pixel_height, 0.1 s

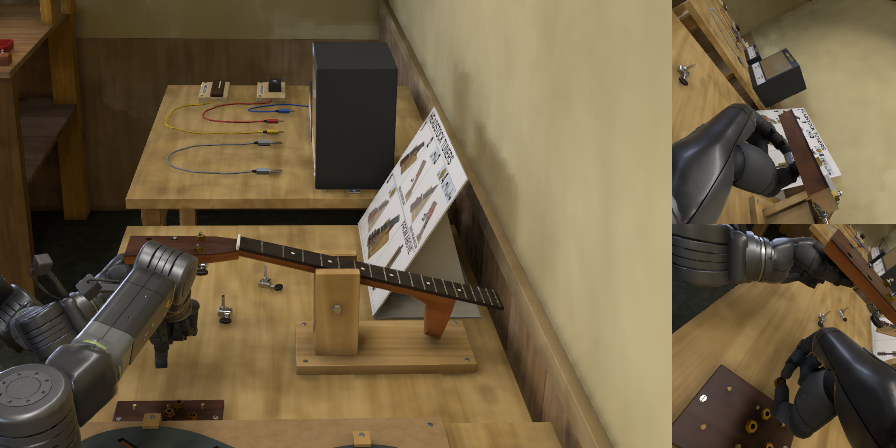R -242 785 1324, 0 100 0, -13 0 99, 1, tips 18 34 107, 18 56 108, 6 44 64, -10 42 56, -22 41 51. L -255 703 1511, 95 -28 10, 10 0 -99, 6, tips 16 -32 124, 16 -60 126, 7 -45 62, -10 -43 56, -22 -42 51. Base. Camera 865, 1 39 92, 100 -2 0

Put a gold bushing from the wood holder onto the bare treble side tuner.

R163312142500471500499t501508496i501491495m500500500r500500500l501500500 L169254167500500500494t501491498i501510497m500500500r500500500l501501501 B500500500
